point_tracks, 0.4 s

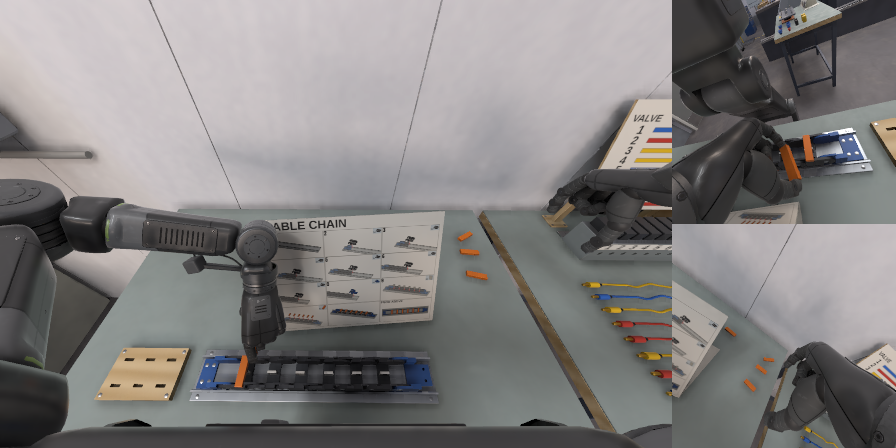R 403 1 388, 0 67 74, 0 -74 67, 50, tips 15 3 124, 15 91 125, 7 44 74, -10 40 66, -22 39 59. L -172 239 472, -26 67 69, -29 -74 61, 34, tips 17 -13 125, 16 -80 126, 7 -46 63, -11 -43 56, -22 -41 51. Base. Head 0 48. Camera 626, 0 -67 -74
0: (640.1, 162.9, 0.299)
1: (585.2, 239.8, 0.364)
2: (556.8, 209.4, 0.411)
3: (0.015, 0.003, 0.124)
4: (0.015, 0.091, 0.125)
5: (0.007, 0.044, 0.074)
6: (-0.010, 0.040, 0.066)
7: (-0.022, 0.039, 0.059)
10: (252.6, 315.5, 0.388)
11: (251.4, 324.7, 0.488)
12: (253.3, 352.1, 0.455)
13: (0.017, -0.013, 0.125)
14: (0.016, -0.080, 0.126)
15: (0.007, -0.046, 0.063)
16: (-0.011, -0.043, 0.056)
17: (-0.022, -0.041, 0.051)
base: (0.000, 0.000, 0.000)
head: (-0.001, 0.837)

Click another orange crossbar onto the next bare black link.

0: (640.1, 163.1, 0.299)
1: (585.2, 239.9, 0.365)
2: (556.8, 209.5, 0.411)
6: (-0.010, 0.039, 0.065)
7: (-0.021, 0.039, 0.060)
10: (271.7, 350.6, 0.374)
11: (266.2, 351.1, 0.473)
12: (263.1, 373.4, 0.449)
13: (0.018, -0.043, 0.118)
14: (0.019, -0.050, 0.119)
16: (-0.011, -0.043, 0.055)
17: (-0.021, -0.041, 0.051)
head: (0.001, 0.837)
